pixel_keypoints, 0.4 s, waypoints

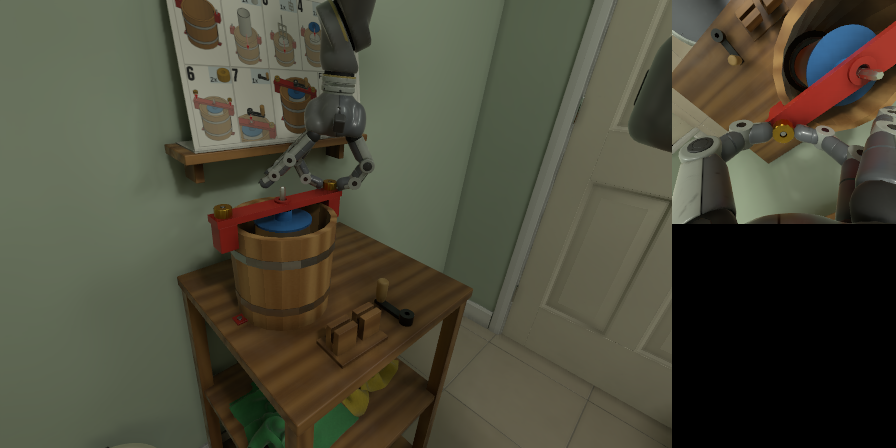R -13 -74 662, -9 90 42, -100 -8 -5, 25, tips 0 -26 158, 30 121 160, 0 22 161, -30 122 159. Base. Camera 438, 5 -90 -42

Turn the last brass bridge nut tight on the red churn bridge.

R498351500499445499485443501t500503498i500492506m500491496r500491507 B500500500
